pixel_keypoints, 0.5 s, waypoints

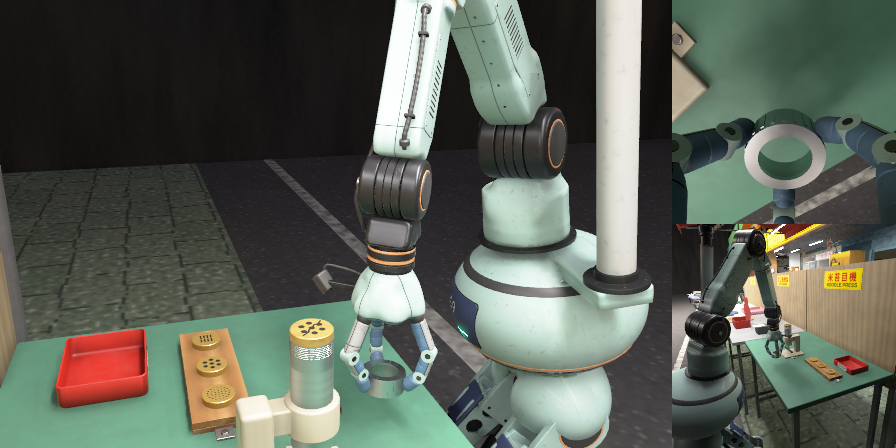R 62 197 784, -4 96 27, 79 -14 60, 50, tips 0 -32 146, 29 17 146, -29 17 146. Base. Camera 498, 1 -95 -30

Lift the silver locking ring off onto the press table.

R549653522532784534561761521t500518493i475488489m524487490 B500500500
